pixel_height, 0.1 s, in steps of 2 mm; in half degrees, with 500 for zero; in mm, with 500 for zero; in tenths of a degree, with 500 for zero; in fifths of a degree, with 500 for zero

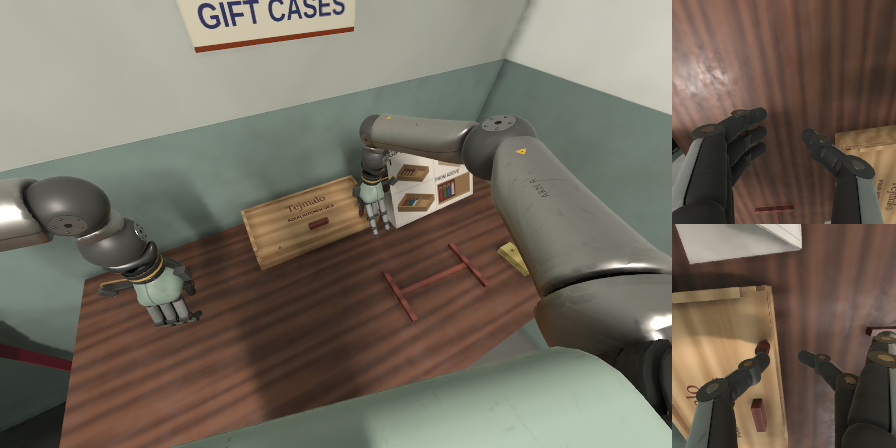R 103 617 567, -1 100 0, 45 1 -89, 32, tips 0 -26 145, 23 99 132, 0 24 147, -23 101 131. L -331 529 212, 1 100 0, -21 0 98, 39, tips 0 30 145, 23 -28 147, 0 -27 147, -23 -28 146. Base. Head -12 50. Camera 1540, 0 77 64, 100 0 0

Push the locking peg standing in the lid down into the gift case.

R364212461500500500501t500499500i500503497m500500500r500503497 L187302506500500500501t500500500i500500500m500499500r500500500 B500500500
